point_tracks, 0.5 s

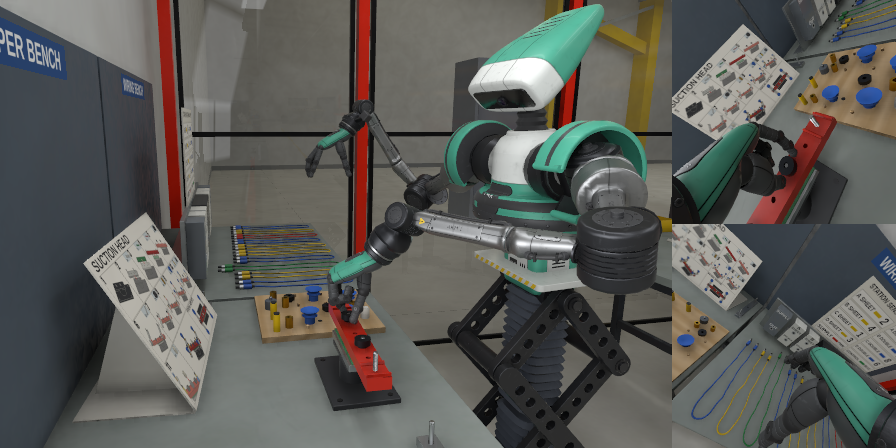R -19 -154 1519, -1 98 21, -98 3 -22, 96, tips 15 -12 123, 21 106 124, 4 106 125, -13 107 122, -28 104 102. L 25 171 964, -2 98 22, 95 8 -29, 4, tips -2 -34 124, 33 -62 125, 6 -44 70, -10 -41 62, -22 -40 56. Base. Camera 463, 1 -98 -20
0: (329.0, 132.0, 1.494)
1: (347.2, 172.0, 1.531)
2: (309.8, 172.5, 1.506)
3: (0.015, -0.012, 0.123)
4: (0.021, 0.106, 0.124)
5: (0.004, 0.106, 0.125)
6: (-0.013, 0.107, 0.122)
7: (-0.028, 0.104, 0.102)
10: (349.6, 251.7, 0.938)
11: (354.2, 312.8, 0.960)
12: (342.2, 311.1, 0.967)
13: (-0.002, -0.034, 0.124)
14: (0.033, -0.062, 0.125)
15: (0.006, -0.044, 0.070)
16: (-0.010, -0.041, 0.062)
17: (-0.022, -0.040, 0.056)
base: (0.000, 0.000, 0.000)

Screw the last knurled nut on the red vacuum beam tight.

0: (329.1, 131.9, 1.494)
1: (347.3, 171.9, 1.531)
2: (309.8, 172.4, 1.506)
10: (349.7, 251.8, 0.938)
11: (357.3, 313.2, 0.959)
12: (339.3, 310.8, 0.969)
13: (0.017, -0.027, 0.123)
14: (0.014, -0.069, 0.125)
16: (-0.010, -0.041, 0.063)
17: (-0.021, -0.040, 0.056)
